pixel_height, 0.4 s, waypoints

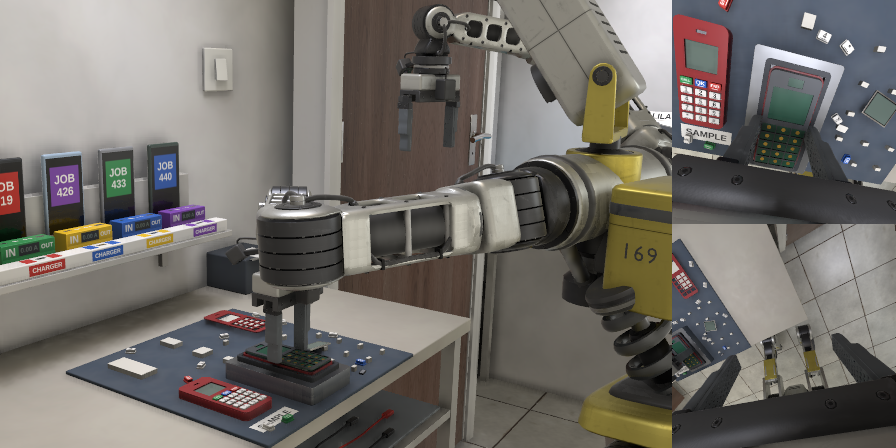R 169 134 1375, 0 100 0, 73 0 68, 110. L -61 408 1058, 0 100 0, 55 0 83, 53. Base. Camera 466, 0 20 98, 100 -2 0

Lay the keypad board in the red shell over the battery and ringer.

L287348056500500500497
